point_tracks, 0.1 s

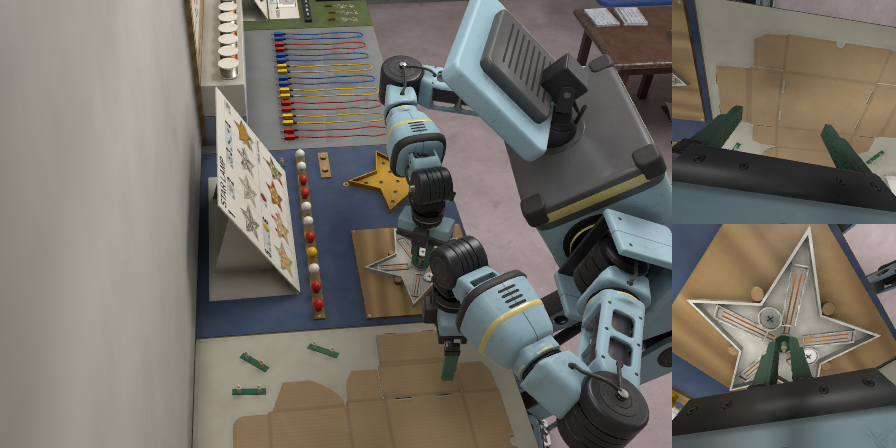R 186 79 1699, -3 75 66, 92 28 -28, 16. L 190 215 1362, -1 74 67, 0 67 -74, 110. Base. Camera 1222, 1 -74 -67
0: (425.8, 217.7, 1.619)
1: (412.3, 256.4, 1.704)
2: (428.1, 261.4, 1.693)
10: (450.8, 299.0, 1.282)
11: (447.1, 375.5, 1.314)
12: (439.2, 317.2, 1.410)
base: (0.000, 0.000, 0.000)

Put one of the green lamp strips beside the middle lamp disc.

0: (426.0, 216.4, 1.616)
1: (412.5, 255.3, 1.701)
2: (428.2, 260.2, 1.691)
